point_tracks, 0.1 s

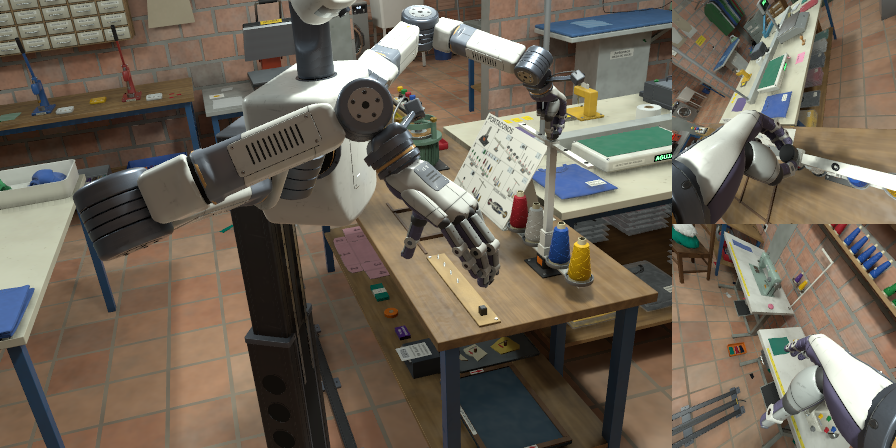R 145 46 820, 10 90 43, 82 18 -54, 96, tips 15 -12 123, 21 106 124, 4 106 125, -13 107 122, -28 104 102. L 569 -243 1652, 10 89 44, -63 40 -67, 23, tips 16 -26 125, 24 -65 126, 6 -65 125, -10 -40 66, -21 -39 60. Base. Camera 976, -10 -89 -44
0: (445.0, 173.0, 0.768)
1: (407.4, 249.9, 0.851)
2: (489.4, 268.3, 0.788)
3: (0.015, -0.012, 0.123)
4: (0.021, 0.106, 0.124)
5: (0.004, 0.106, 0.125)
6: (-0.013, 0.107, 0.122)
7: (-0.028, 0.104, 0.102)
10: (554.4, 85.2, 1.599)
11: (548.6, 132.9, 1.638)
12: (555.2, 128.0, 1.666)
13: (0.016, -0.026, 0.125)
14: (0.024, -0.065, 0.126)
15: (0.006, -0.065, 0.125)
16: (-0.010, -0.040, 0.066)
17: (-0.021, -0.039, 0.060)
base: (0.000, 0.000, 0.000)

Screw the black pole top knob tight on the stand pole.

0: (445.1, 172.6, 0.768)
1: (407.5, 249.5, 0.852)
2: (489.4, 267.9, 0.789)
10: (554.2, 85.4, 1.601)
11: (548.4, 131.8, 1.648)
12: (555.2, 129.4, 1.659)
13: (0.016, -0.044, 0.119)
14: (0.023, -0.059, 0.123)
15: (0.006, -0.059, 0.123)
16: (-0.010, -0.040, 0.063)
17: (-0.020, -0.039, 0.057)
